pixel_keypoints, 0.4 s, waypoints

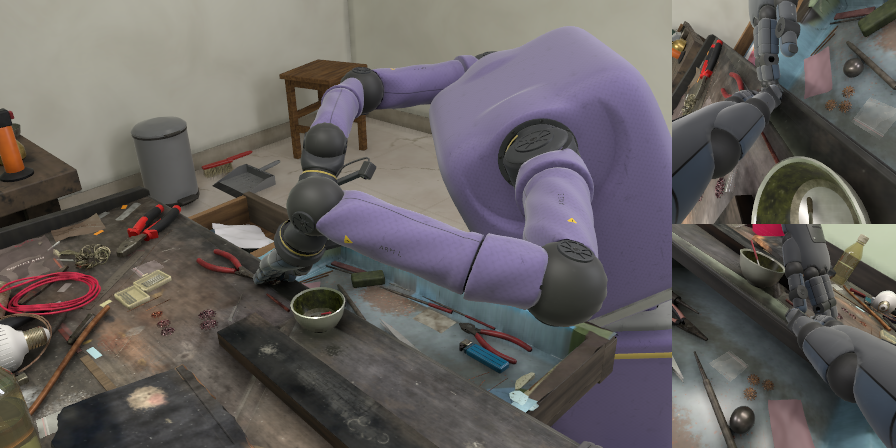R -20 64 1054, 24 94 24, -58 33 -74, 26, tips 52 88 63, 26 130 84, 7 130 84. L -59 121 915, 1 96 29, 53 24 -81, 28, tips 52 -88 63, 26 -132 81, 7 -132 81. Camera 525, -8 -89 -46

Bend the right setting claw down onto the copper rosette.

R465468504494563504482576516t500500500i500500500m500477520 L454508503463637507452626493t501500500i500513513m500503504
